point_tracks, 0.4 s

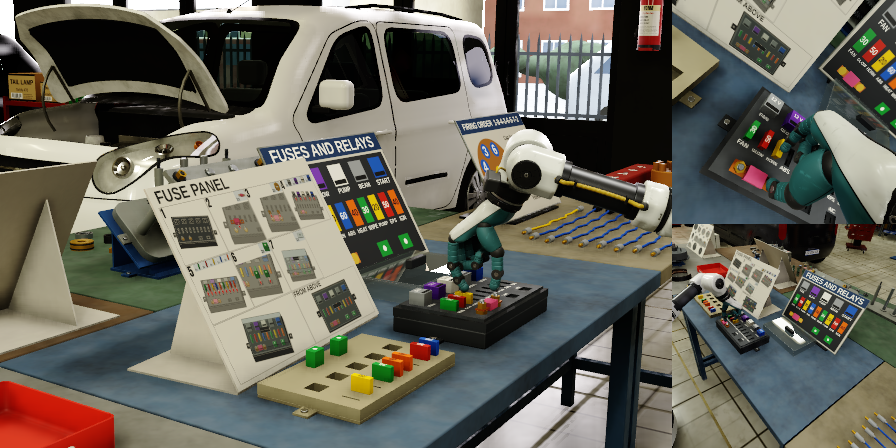R 230 96 1488, 14 99 9, -82 7 57, 23, tips 15 20 124, 15 72 125, 6 43 74, -10 40 66, -21 39 59. Base. Camera 457, 1 -98 -19
0: (467.9, 209.0, 1.478)
1: (489.4, 281.9, 1.476)
2: (465.2, 282.7, 1.501)
3: (0.015, 0.020, 0.124)
4: (0.015, 0.072, 0.125)
5: (0.006, 0.043, 0.074)
6: (-0.010, 0.040, 0.066)
7: (-0.021, 0.039, 0.059)
base: (0.000, 0.000, 0.000)

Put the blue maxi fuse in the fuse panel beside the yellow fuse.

0: (467.2, 203.4, 1.478)
1: (490.3, 276.0, 1.474)
2: (465.3, 277.4, 1.500)
4: (0.015, 0.075, 0.126)
